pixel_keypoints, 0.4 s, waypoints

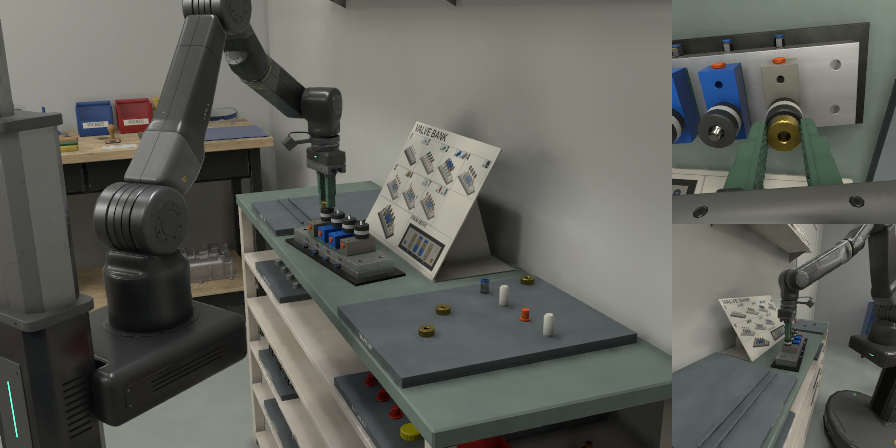R -20 -55 1753, 4 96 28, -46 -23 86, 25. Base. Camera 548, -3 -96 -28

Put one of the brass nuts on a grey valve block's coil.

R488388500489466506492463494 B500500500
